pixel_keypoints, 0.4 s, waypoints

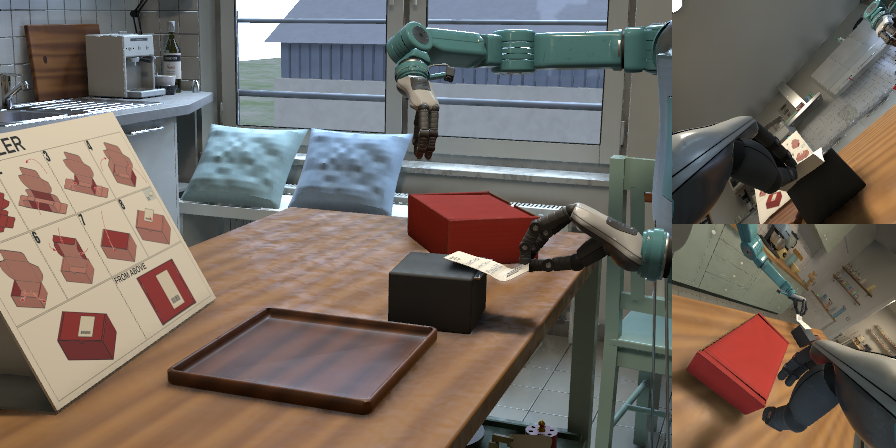R 158 -136 1801, -6 99 13, 14 14 -98, 43, tips 15 18 124, 21 75 126, 4 76 125. L 253 45 1263, -81 46 37, 50 86 2, 0, tips 15 -39 123, 21 -49 125, 5 -52 124. Base. Camera 1253, 0 -98 -21

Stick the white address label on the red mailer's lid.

R589291500580387499588390502i500500500m500500500 L823431479743517479734498480t501491497i499507497m500502499
